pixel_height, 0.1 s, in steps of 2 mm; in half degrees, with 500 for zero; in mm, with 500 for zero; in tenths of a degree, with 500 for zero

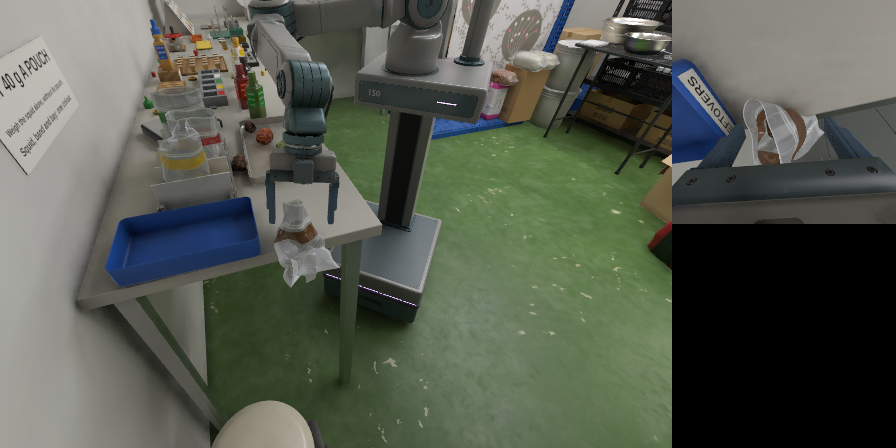R -63 368 439, -6 96 -29, 99 9 9, 97. Base. Camera 1236, 0 66 75, 100 0 0

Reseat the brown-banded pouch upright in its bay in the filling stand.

R301224425500500501497 B500500500
